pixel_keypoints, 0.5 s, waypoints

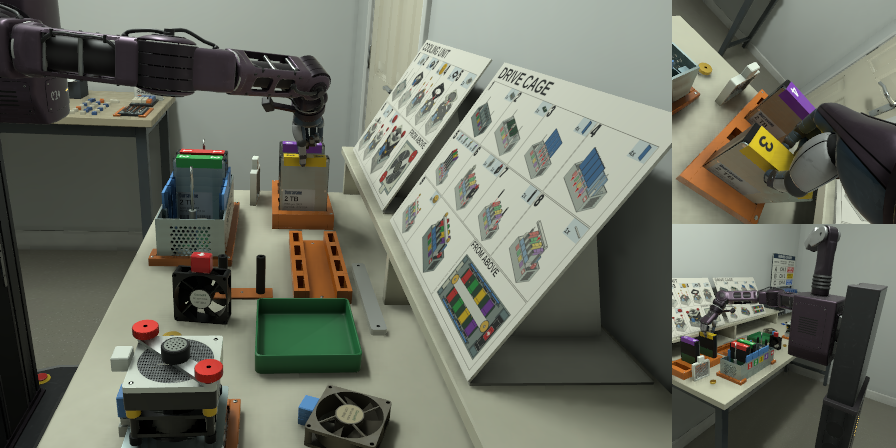R -70 -137 1180, 1 93 38, -10 -37 92, 12, tips 13 21 104, 13 54 105, 5 37 62, -8 34 55, -18 33 49. Base. Camera 458, 6 -93 -37

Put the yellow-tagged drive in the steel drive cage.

R464301494466391499466387490t505537482i507467482m500500494r500500496l501500497 B500500500
